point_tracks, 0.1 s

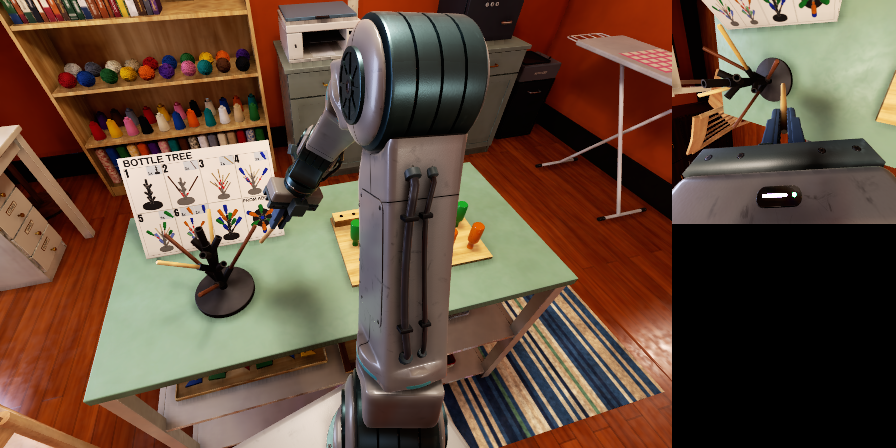R -133 -3 749, -46 61 64, 82 2 57, 9. Base. Head -28 46. Camera 789, 0 -70 -71
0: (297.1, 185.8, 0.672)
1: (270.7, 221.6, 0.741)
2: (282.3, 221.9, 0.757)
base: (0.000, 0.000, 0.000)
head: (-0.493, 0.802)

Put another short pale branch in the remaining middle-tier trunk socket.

0: (284.0, 202.1, 0.647)
1: (256.0, 234.1, 0.718)
2: (264.6, 235.1, 0.730)
